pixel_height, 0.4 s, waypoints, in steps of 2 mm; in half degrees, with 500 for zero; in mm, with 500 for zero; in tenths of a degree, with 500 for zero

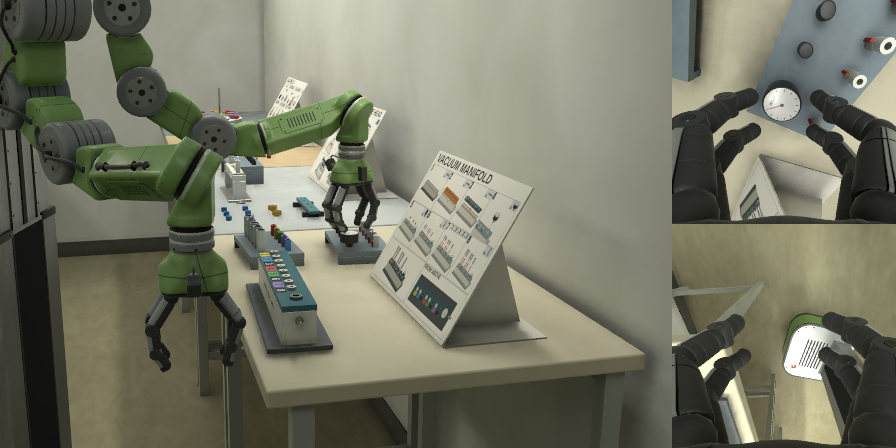R -191 449 1103, 0 100 0, -98 0 -20, 68, tips 18 -42 146, 18 42 146, -18 42 146, -18 -42 147. L 35 449 1875, 0 100 0, 82 0 57, 45, tips 18 31 147, 18 -30 147, -18 -30 147, -18 30 147. Base. Camera 1384, 0 23 97, 100 0 0

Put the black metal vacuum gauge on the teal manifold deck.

R195353467500500500501t500500500i500501500m500500500r500499500 L349234454500500500501t500500500i500500500m500500500r500500500 B500500500
